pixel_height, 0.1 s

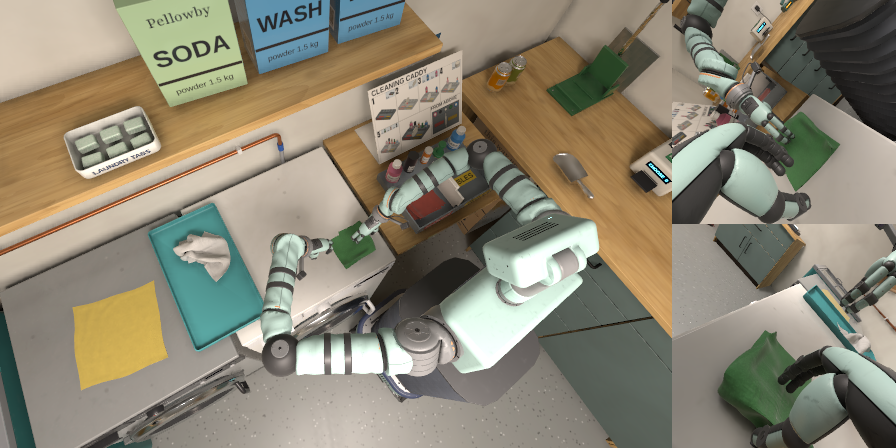R 157 1199 457, -2 100 -1, -87 -2 -50, 50, tips 13 8 105, 17 71 106, 3 71 105. L 2 1109 362, 2 100 1, -86 2 -50, 30, tips 13 -18 104, 18 -60 105, 3 -61 105. Base. Camera 1234, 4 92 39, 100 -4 0

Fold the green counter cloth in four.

R364236034t500501500i500500500m500500500 L325251107500500500501t500499500i499499500m500500500 B500500500
